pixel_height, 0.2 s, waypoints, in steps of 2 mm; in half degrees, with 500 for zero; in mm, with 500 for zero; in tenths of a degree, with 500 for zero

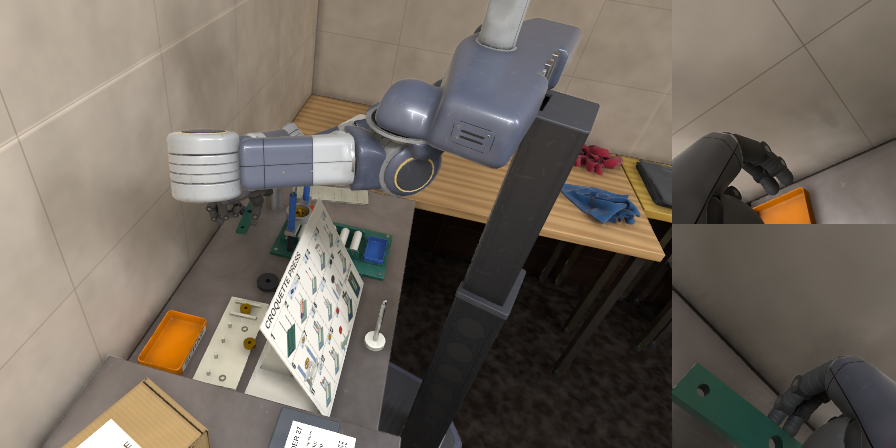R -173 872 1098, 4 99 11, -99 3 12, 25, tips 15 25 124, 24 65 126, 6 65 125, -10 41 57, -22 41 51. L -152 664 802, 0 100 0, 100 0 -2, 56, tips 15 -11 125, 24 -83 126, 6 -83 125, -10 -40 66, -21 -39 59. Base. Camera 1744, 7 63 77, 99 -10 0

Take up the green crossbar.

R250195461499495500485t502518495i499492497m500492497r500501499l500501499 L237218540500500500515t500508500i500492500m500492500r500500500l500500500 B500500500
